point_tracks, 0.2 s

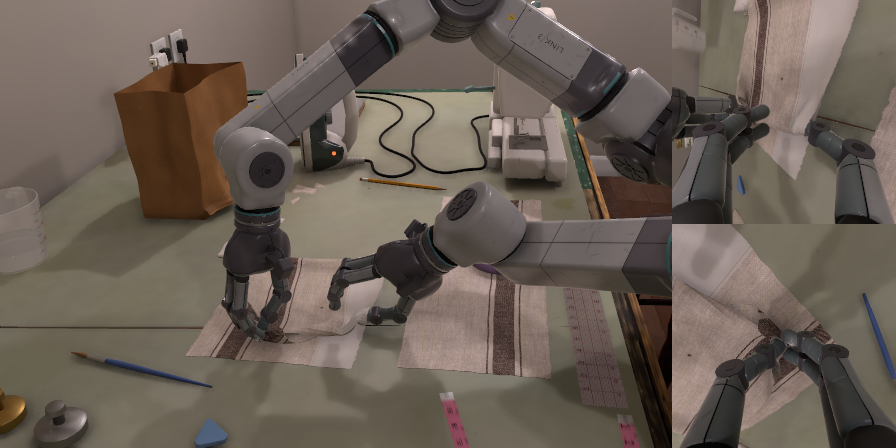R -108 140 951, -4 93 37, -81 19 -55, 0, tips 0 -7 146, 12 5 147, -12 6 147. L 23 114 951, -64 50 59, 75 58 31, 31, tips 0 25 145, 12 -24 146, -12 -24 146. Camera 564, -6 -89 -44
0: (256.7, 244.8, 0.906)
1: (263.4, 322.3, 0.956)
2: (250.8, 326.3, 0.945)
3: (0.000, -0.007, 0.146)
4: (0.012, 0.005, 0.147)
5: (-0.012, 0.006, 0.147)
10: (412.9, 265.0, 0.880)
11: (365.6, 315.3, 0.959)
12: (338.1, 295.0, 0.943)
13: (0.000, 0.025, 0.145)
14: (0.012, -0.024, 0.146)
15: (-0.012, -0.024, 0.146)

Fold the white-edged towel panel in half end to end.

0: (256.6, 244.8, 0.906)
1: (263.4, 322.4, 0.956)
2: (250.7, 326.3, 0.945)
3: (0.000, 0.008, 0.139)
4: (0.012, -0.007, 0.142)
5: (-0.012, -0.005, 0.142)
10: (411.8, 264.2, 0.878)
11: (364.5, 314.7, 0.957)
12: (336.8, 294.2, 0.941)
